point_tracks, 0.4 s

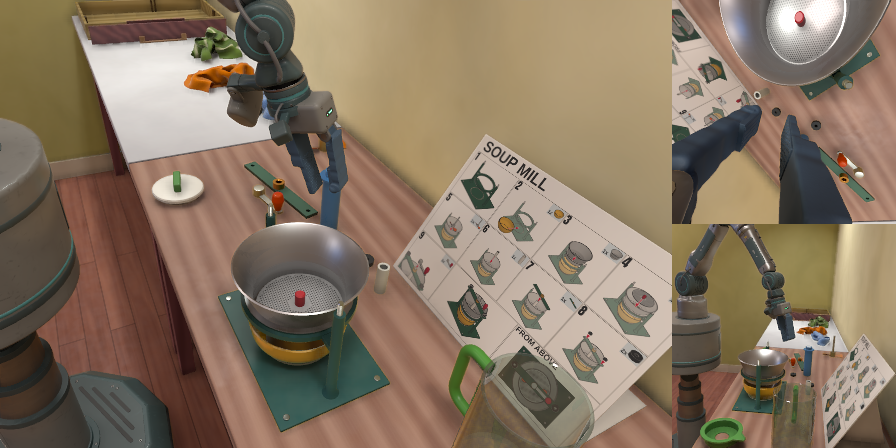R -30 -66 783, 25 77 59, -86 -10 49, 30. Camera 1413, 8 -80 -60
0: (294.3, 114.5, 0.712)
1: (329.5, 182.8, 0.771)
2: (303.5, 180.9, 0.795)

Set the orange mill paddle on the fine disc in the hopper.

0: (300.4, 93.5, 0.789)
1: (338.8, 151.7, 0.851)
2: (316.2, 151.3, 0.879)
